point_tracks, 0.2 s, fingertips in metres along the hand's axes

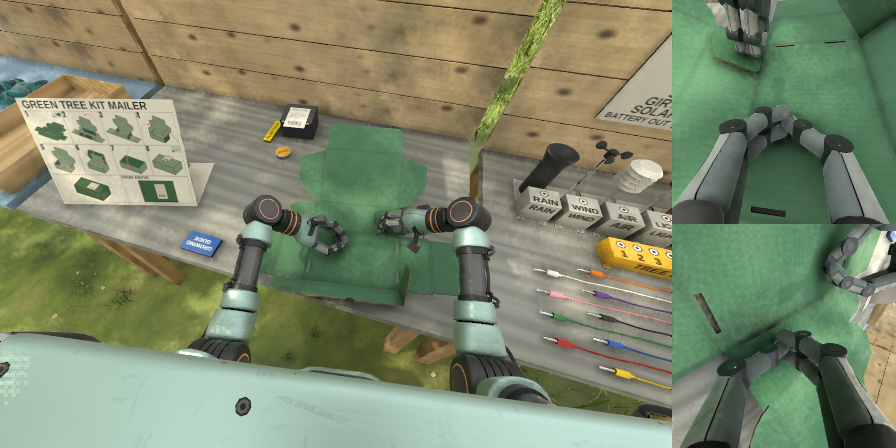R 135 6 747, -63 9 77, -71 -46 -53, 0, tips 0 -3 144, 12 2 146, -12 2 146. L 13 50 734, 77 32 55, -8 91 -41, 0, tips 0 6 145, 12 -3 146, -12 -2 144. Base. Head 7 56. Camera 661, 0 -56 -83
0: (420.6, 221.0, 0.654)
1: (385.3, 226.7, 0.752)
2: (380.9, 223.5, 0.741)
3 thumb: (0.000, -0.003, 0.144)
4 index: (0.012, 0.002, 0.146)
5 middle: (-0.012, 0.002, 0.146)
10: (303.6, 227.6, 0.668)
11: (339.6, 244.3, 0.730)
12: (340.1, 237.6, 0.738)
13 thumb: (0.000, 0.006, 0.145)
14 index: (0.012, -0.003, 0.146)
15 middle: (-0.012, -0.002, 0.144)
base: (0.000, 0.000, 0.000)
head: (0.120, 0.980)

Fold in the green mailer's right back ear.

0: (426.9, 220.4, 0.642)
1: (390.1, 226.4, 0.739)
2: (385.7, 223.1, 0.729)
3 thumb: (0.000, -0.001, 0.143)
4 index: (0.012, 0.000, 0.145)
5 middle: (-0.012, 0.000, 0.145)
10: (303.8, 230.9, 0.678)
11: (338.8, 248.0, 0.740)
12: (339.4, 241.3, 0.749)
13 thumb: (0.000, 0.005, 0.144)
14 index: (0.012, -0.002, 0.145)
15 middle: (-0.012, -0.001, 0.146)
head: (0.118, 0.980)
